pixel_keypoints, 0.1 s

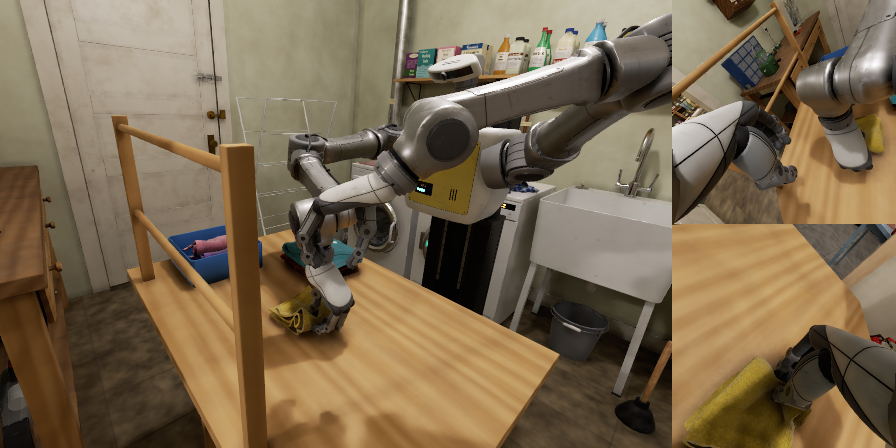R -28 207 691, -34 78 53, 73 57 -38, 12, tips 15 28 135, 25 55 136, 7 57 136, -11 53 132. L 0 51 502, -13 93 36, 98 18 -10, 34, tips 14 -26 134, 25 -76 135, 7 -76 135, -12 -76 131. Base. Camera 1252, 4 -94 -34

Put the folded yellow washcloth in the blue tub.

R505584500483636497489646503t503525493i497490496m499493497r500499500 L510436500t500500500i499500499 B500500500
